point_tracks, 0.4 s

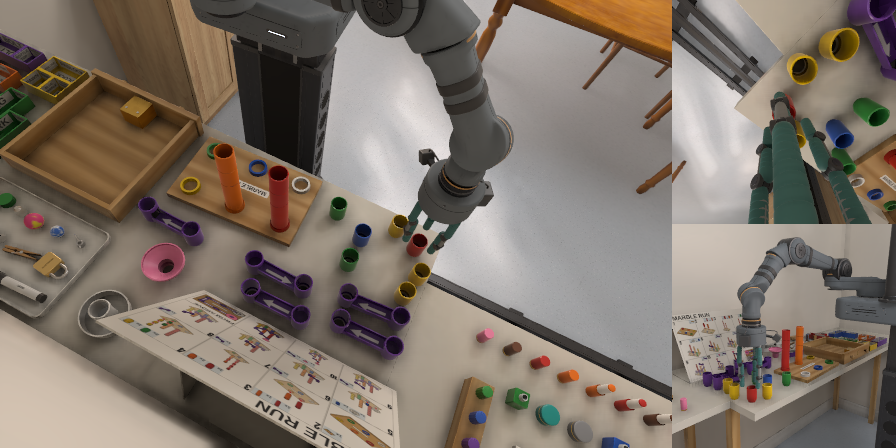R 180 26 834, -10 49 87, -46 75 -47, 49. Base. Camera 791, 11 -48 -87
0: (440.4, 205.2, 0.729)
1: (427.2, 223.0, 0.850)
2: (415.5, 248.4, 0.817)
base: (0.000, 0.000, 0.000)

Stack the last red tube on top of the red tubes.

0: (434.8, 214.1, 0.758)
1: (421.3, 233.5, 0.875)
2: (412.8, 251.8, 0.850)
